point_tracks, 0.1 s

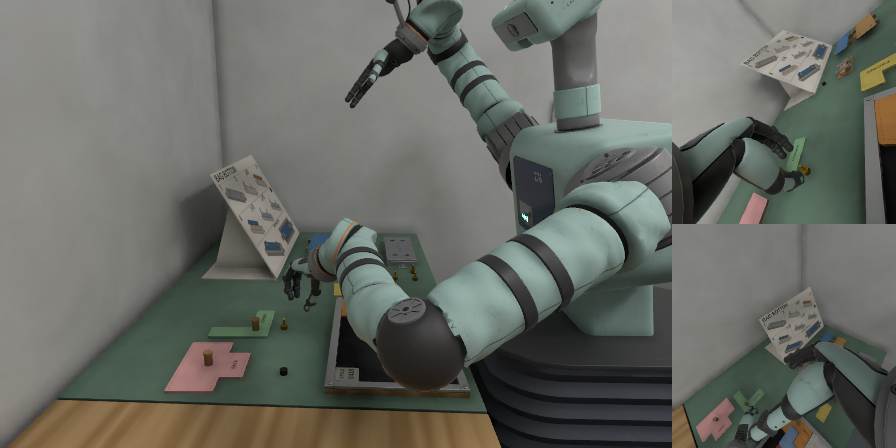R 46 -248 878, -54 79 -27, -33 10 94, 81, tips 13 -10 103, 18 89 104, 3 90 105. L -66 142 891, -20 87 45, 66 46 -60, 27, tips 13 -20 104, 21 -59 106, 5 -59 106. Base. Camera 433, 0 -97 -25
0: (392.5, 45.1, 0.911)
1: (370.4, 79.3, 0.830)
2: (349.7, 98.9, 0.925)
3: (0.013, -0.010, 0.103)
4: (0.018, 0.089, 0.104)
5: (0.003, 0.090, 0.105)
10: (311.1, 244.3, 0.837)
11: (307.5, 305.5, 0.877)
12: (292.2, 291.7, 0.905)
13: (0.013, -0.020, 0.104)
14: (0.021, -0.059, 0.106)
15: (0.005, -0.059, 0.106)
base: (0.000, 0.000, 0.000)

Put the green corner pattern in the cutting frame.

0: (392.5, 45.2, 0.911)
1: (370.4, 79.2, 0.830)
2: (349.7, 98.9, 0.925)
10: (306.3, 244.5, 0.842)
11: (301.8, 305.6, 0.881)
12: (283.8, 292.8, 0.903)
13: (0.013, -0.019, 0.104)
15: (0.005, -0.059, 0.105)
